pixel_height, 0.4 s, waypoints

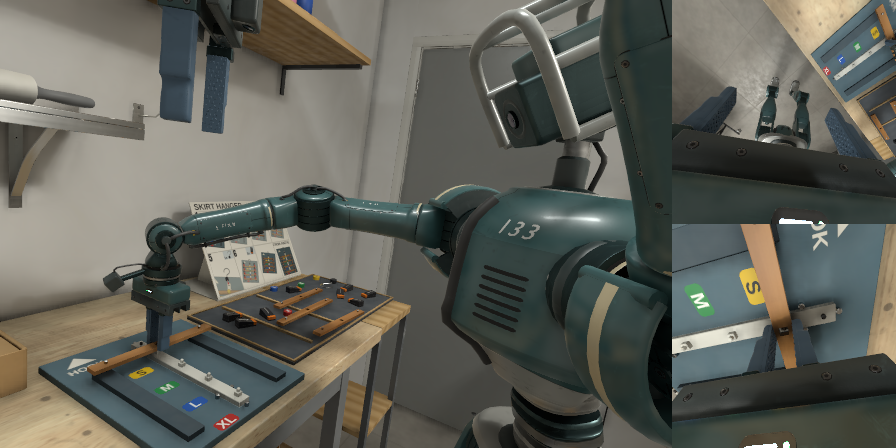R -299 375 708, 0 100 0, -87 0 49, 21. L -126 -30 351, 0 100 0, -9 0 100, 110. Base. Camera 425, 2 15 99, 99 -13 0

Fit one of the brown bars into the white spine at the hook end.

R157346037500499500491 L198113454 B500500500
